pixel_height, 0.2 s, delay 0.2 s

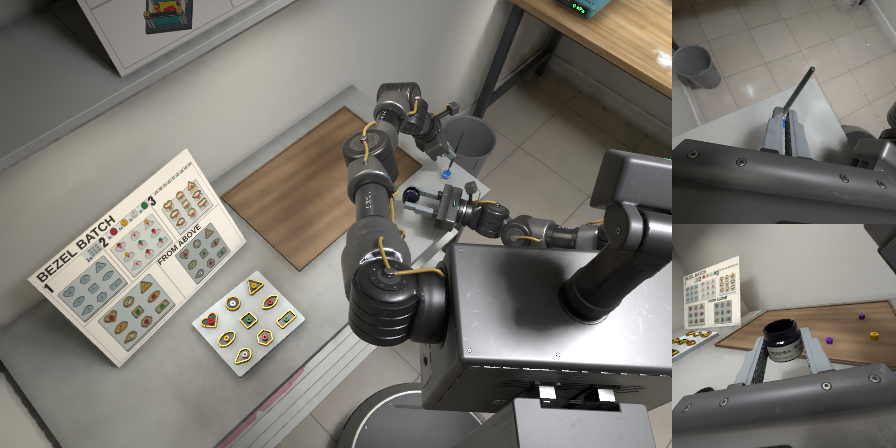R 244 1179 796, -96 0 30, 30 0 96, 42. L 356 1167 936, 64 77 8, 13 0 -99, 5. Base. Camera 1267, 4 86 52, 100 -4 0

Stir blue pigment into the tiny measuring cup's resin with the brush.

R409197088500500500491 L450154100500500500495 B500500500
